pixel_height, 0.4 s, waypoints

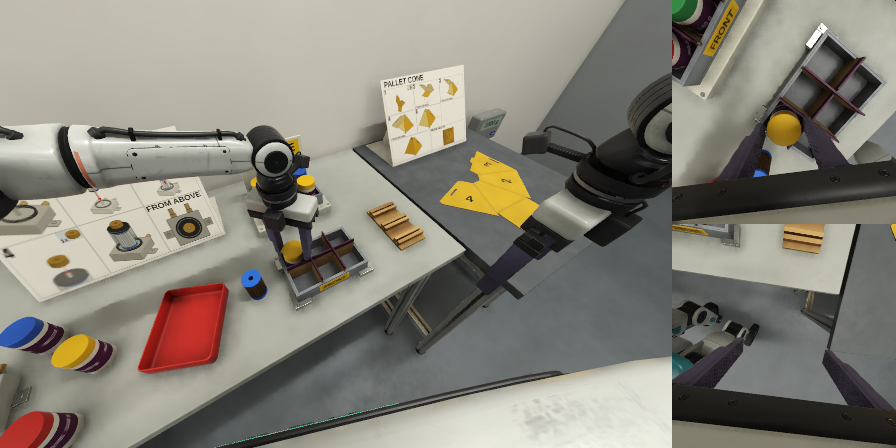R 305 337 200, 0 100 0, 88 0 48, 128. L -102 440 309, 0 100 0, 96 0 -28, 61. Base. Camera 516, 0 75 66, 100 0 0

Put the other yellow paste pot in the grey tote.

R512266179500500500501 L289242107
